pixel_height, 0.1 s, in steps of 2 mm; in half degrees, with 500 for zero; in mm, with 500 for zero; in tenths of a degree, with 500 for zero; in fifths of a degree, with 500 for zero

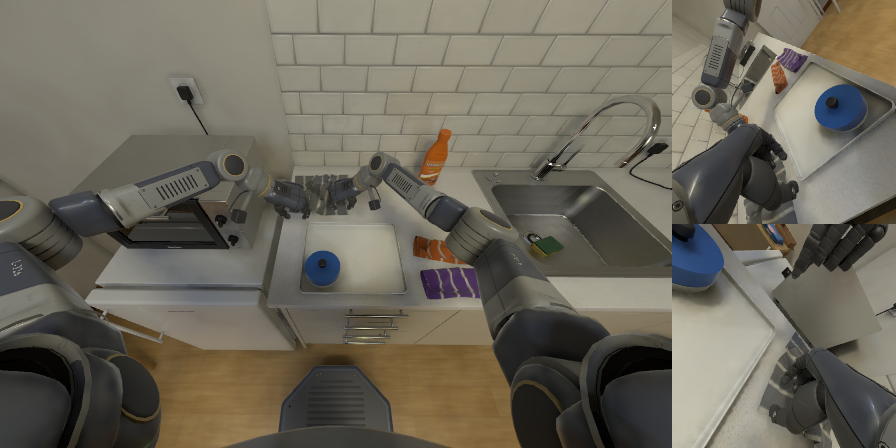R 21 593 544, 0 97 24, -100 0 1, 19, tips 15 23 124, 15 71 125, 7 43 74, -10 40 66, -22 39 60. L -117 502 425, -1 97 24, -100 -1 1, 19, tips 15 -23 124, 15 -71 125, 7 -43 75, -10 -40 66, -21 -39 60. Base. Head 0 52. Camera 1540, 0 79 62, 100 0 0

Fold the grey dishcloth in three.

R340207470501500500501t500500500i500500500m500500500r501500500l500500500 L295215519500500500501t500500500i500500500m500500500l500500500 B500500500
